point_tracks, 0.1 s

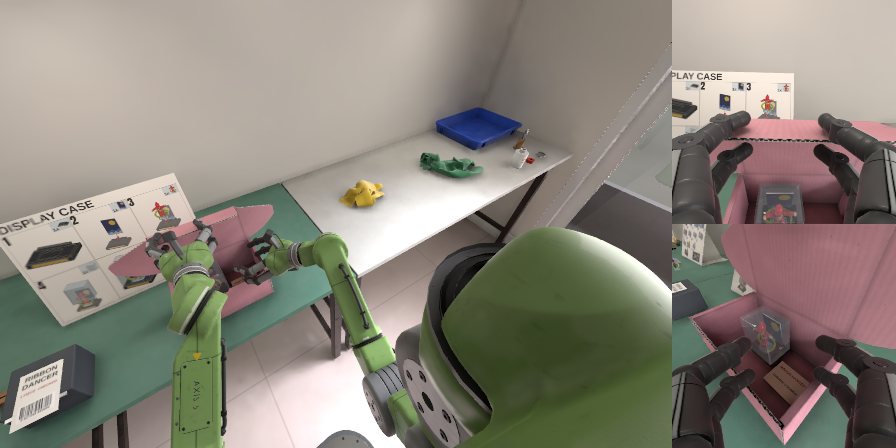R -237 100 729, -89 15 43, 22 -70 68, 62, tips 18 -39 147, 18 39 146, -18 39 147, -18 -39 146. L -358 28 619, -53 -46 71, 84 -38 38, 66, tips 18 41 147, 18 -41 147, -18 -41 147, -18 41 147. Base. Head -37 45. Camera 725, 0 -71 -71
0: (283.4, 255.3, 0.677)
1: (241.1, 272.0, 0.701)
2: (254.3, 248.1, 0.757)
3: (0.018, -0.039, 0.147)
4: (0.018, 0.039, 0.146)
5: (-0.018, 0.039, 0.147)
6: (-0.018, -0.039, 0.146)
10: (187.5, 264.8, 0.533)
11: (199.8, 227.8, 0.635)
12: (160.2, 242.7, 0.603)
13: (0.018, 0.041, 0.147)
14: (0.018, -0.041, 0.147)
15: (-0.018, -0.041, 0.147)
16: (-0.018, 0.041, 0.147)
base: (0.000, 0.000, 0.000)
head: (-0.642, 0.783)

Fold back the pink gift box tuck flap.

0: (283.5, 256.2, 0.681)
1: (241.4, 273.1, 0.704)
2: (254.8, 249.4, 0.762)
5: (-0.018, 0.041, 0.147)
10: (191.7, 272.6, 0.547)
11: (202.8, 235.3, 0.649)
12: (164.7, 250.1, 0.616)
13: (0.019, 0.040, 0.147)
head: (-0.639, 0.783)
